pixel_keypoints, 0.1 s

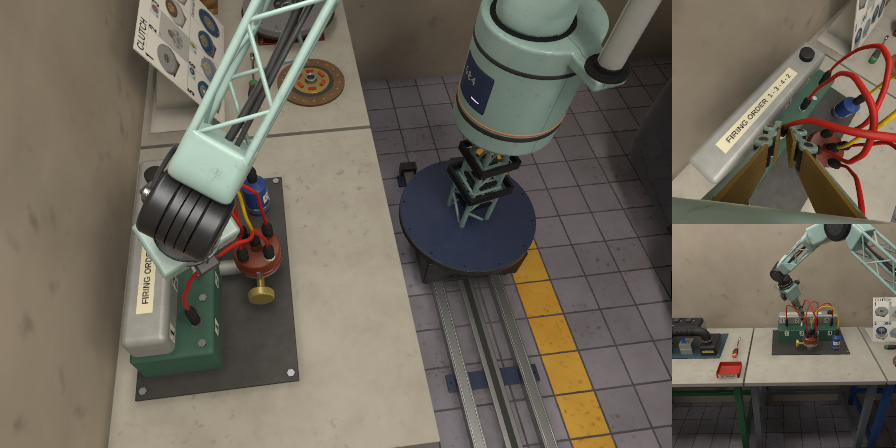R -264 48 903, -28 18 95, 79 -52 33, 10. Base. Camera 991, 0 -54 -84

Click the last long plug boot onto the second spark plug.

R352526504347545506357536502 B500500500
